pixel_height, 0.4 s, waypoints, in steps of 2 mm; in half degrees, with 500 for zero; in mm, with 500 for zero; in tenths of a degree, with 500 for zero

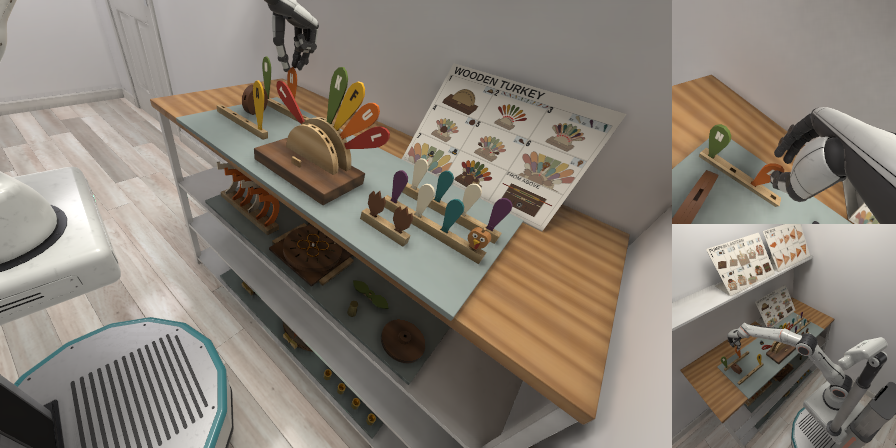R -109 253 1053, 4 100 5, 65 -6 76, 24, tips 21 44 177, 33 89 178, 9 89 178, -14 57 94, -31 56 85. Base. Camera 1297, 8 65 76, 99 -12 0

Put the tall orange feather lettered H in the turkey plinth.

R291073506499500500499t500500500i500500500m499499500r500500500l501500500 B500500500
